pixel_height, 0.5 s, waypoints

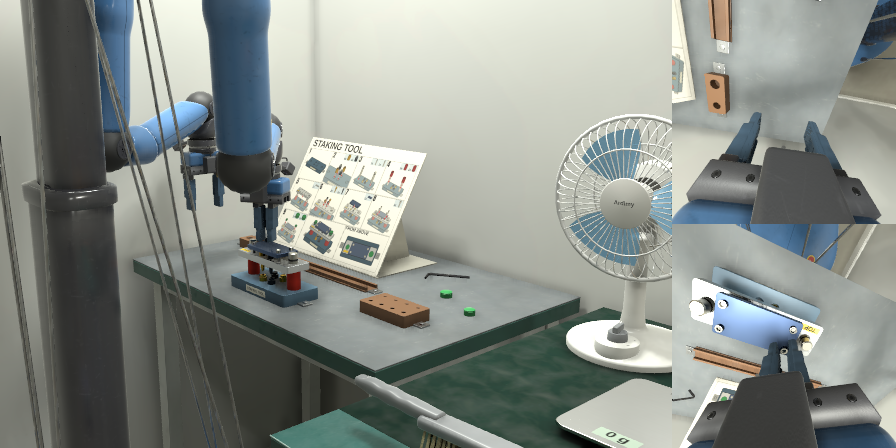R -150 399 1615, 0 100 0, -95 0 32, 14. L -311 369 1812, 0 100 0, -77 0 -64, 63. Base. Camera 511, 0 23 97, 100 0 0

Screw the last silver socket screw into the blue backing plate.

R266234112500489500486 L204202142500499500500 B500500500
